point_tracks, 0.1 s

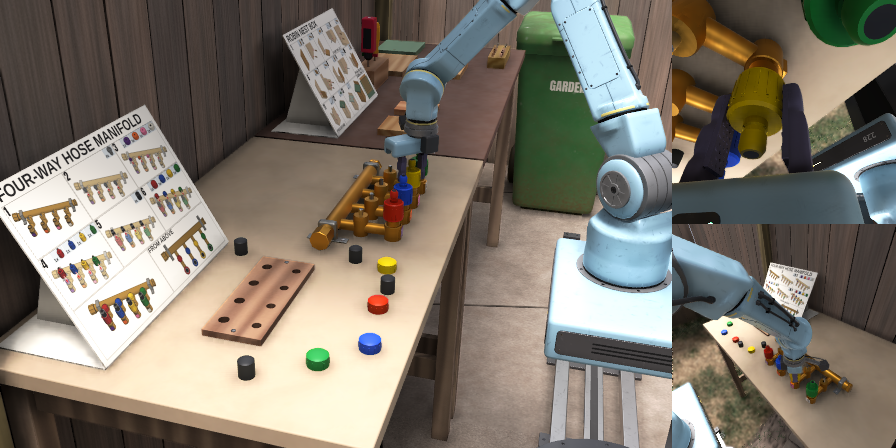R 175 -108 1576, 0 90 44, 88 -21 44, 37. Camera 662, 0 -90 -44
0: (420.8, 117.7, 1.524)
1: (406.5, 174.6, 1.564)
2: (428.7, 169.9, 1.588)

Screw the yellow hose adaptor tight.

0: (422.2, 119.0, 1.516)
1: (407.5, 173.9, 1.567)
2: (430.5, 173.4, 1.570)
